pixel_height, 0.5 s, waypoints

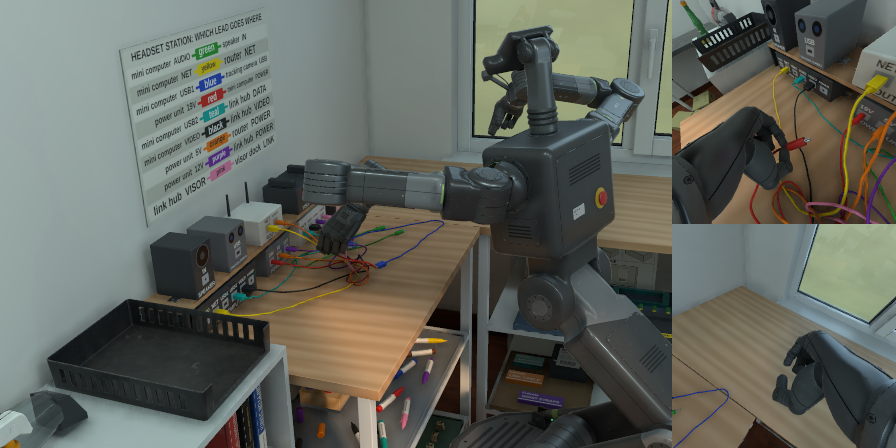R 404 640 2174, -40 91 8, 20 0 98, 6, tips 18 32 107, 18 63 107, 7 44 74, -10 40 66, -21 39 59. L -62 810 1788, -23 94 26, 63 -6 77, 0, tips 16 -37 107, 19 -52 109, 6 -43 69, -10 -41 61, -22 -40 55. Base. Camera 907, -2 38 92, 100 6 0

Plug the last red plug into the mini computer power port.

R489133266500500500499t500500500i500500500m500500500r500500500l501500500 L292269067502465502500t502491495i501508495m500500501r500500502l500500501 B500500500
